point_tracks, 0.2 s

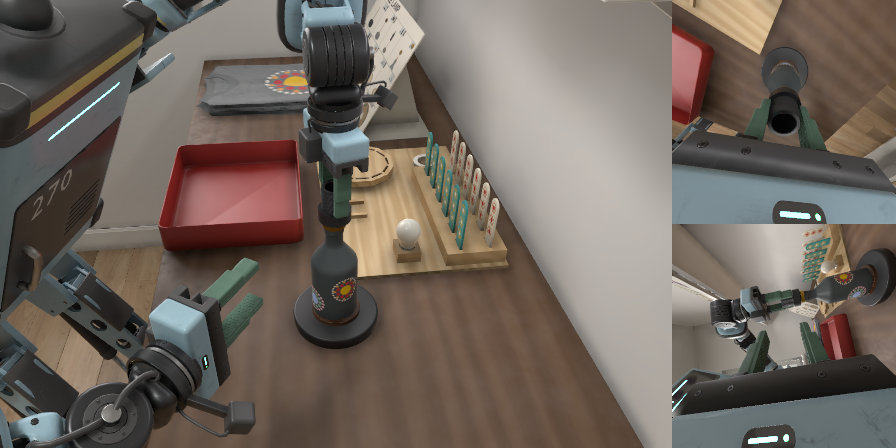R -98 71 634, 47 -53 70, 0 80 60, 44. L -2 -34 796, 0 79 61, 39 56 -73, 37. Base. Camera 695, -1 -79 -61
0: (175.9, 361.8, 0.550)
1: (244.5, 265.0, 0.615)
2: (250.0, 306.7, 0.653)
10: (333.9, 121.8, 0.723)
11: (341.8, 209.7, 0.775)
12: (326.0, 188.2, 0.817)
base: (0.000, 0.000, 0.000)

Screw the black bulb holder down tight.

0: (176.1, 361.6, 0.550)
1: (244.6, 264.9, 0.615)
2: (250.1, 306.5, 0.654)
10: (334.1, 121.8, 0.723)
11: (332.5, 208.9, 0.776)
12: (334.8, 189.0, 0.815)
